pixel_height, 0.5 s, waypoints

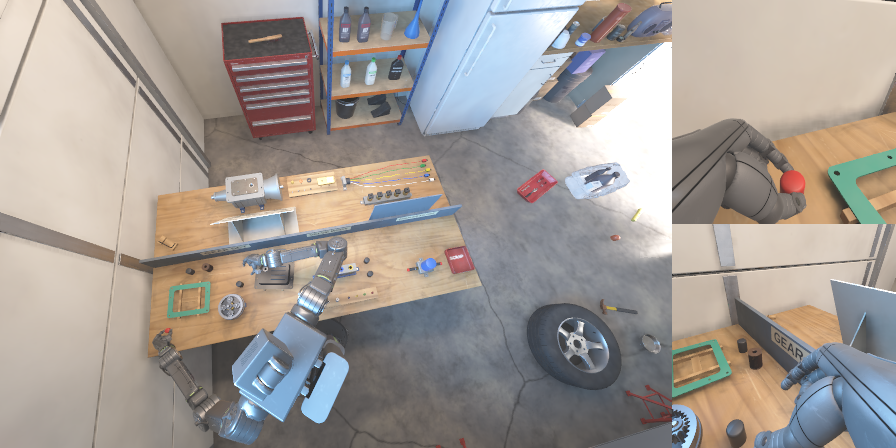R -385 1246 246, -44 78 -46, -72 0 69, 30, tips 13 10 105, 12 69 106, 5 36 62, -9 33 56, -18 32 50. L -791 1388 -44, -10 75 66, 99 0 15, 9, tips 13 -23 104, 15 -53 106, 5 -37 54, -8 -34 49, -18 -34 44. Base. Camera 1447, 4 93 37, 100 -4 0

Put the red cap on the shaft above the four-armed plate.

R247268201500500500499t500500500i500500500m500500500r500500500l500500500 L188320098500524500491t503483495i501517494m500499499r500499498l500499499 B500500500
